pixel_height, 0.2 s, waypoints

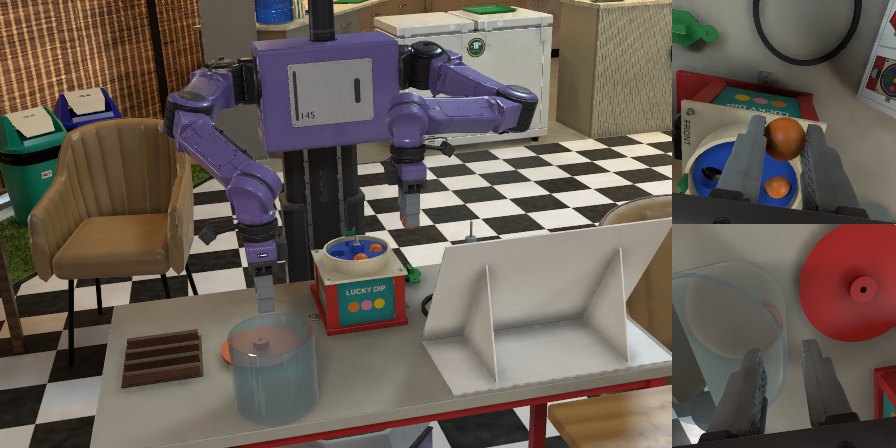R -158 612 1225, 0 100 0, -19 0 98, 30. L 119 558 1458, 0 100 0, 19 0 -98, 29. Base. Camera 770, -2 36 93, 100 5 0

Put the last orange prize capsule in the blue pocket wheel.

R264300159 L371214222500500501491 B500500500
